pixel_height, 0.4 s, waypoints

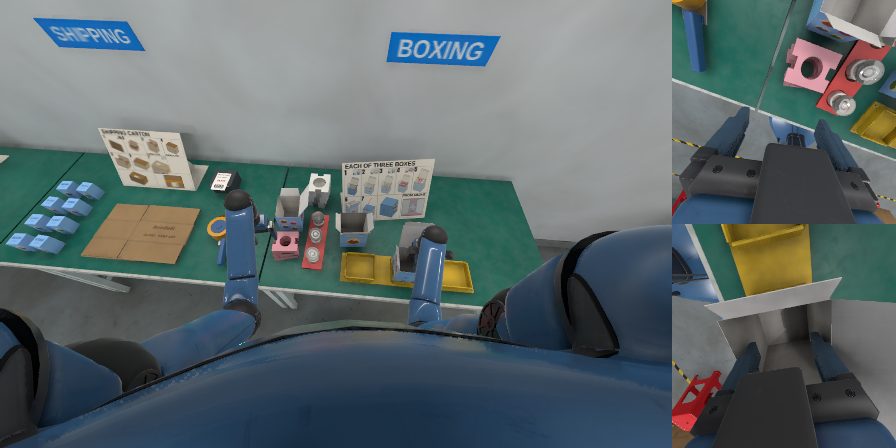R 312 862 321, -1 100 -1, 9 1 100, 74. L -281 753 379, 0 100 0, 99 0 12, 94. Base. Camera 990, 0 87 50, 100 0 0

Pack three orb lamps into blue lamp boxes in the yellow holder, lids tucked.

R412262125500500500490 L260236237
